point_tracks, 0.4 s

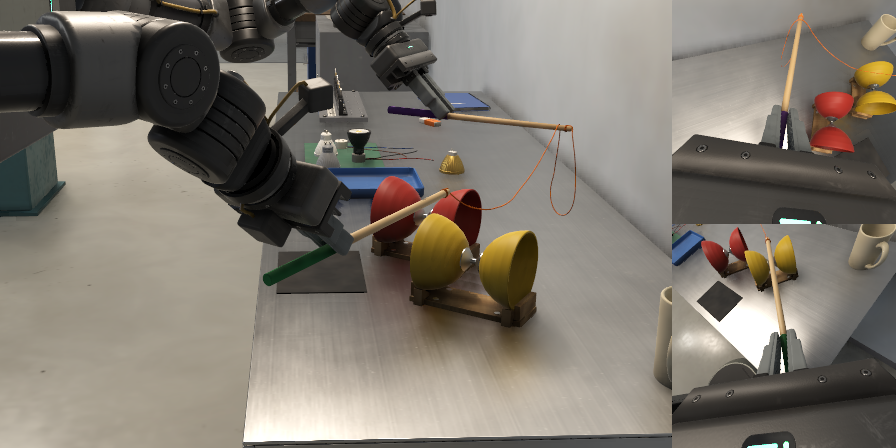R -3 14 874, 47 45 76, 78 20 -60, 10. L 166 -178 1407, 61 78 -13, -52 27 -81, 10. Camera 460, 0 -95 -31
0: (265.5, 177.4, 0.783)
1: (319.4, 234.5, 0.884)
2: (343.8, 241.0, 0.865)
10: (393.6, 50.0, 1.423)
11: (437.6, 109.8, 1.394)
12: (445.8, 106.5, 1.419)

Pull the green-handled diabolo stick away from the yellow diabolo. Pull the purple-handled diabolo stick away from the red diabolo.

0: (265.4, 180.2, 0.784)
1: (323.4, 237.9, 0.882)
2: (339.4, 242.2, 0.870)
10: (393.6, 52.0, 1.424)
11: (439.0, 111.2, 1.400)
12: (444.4, 109.0, 1.416)
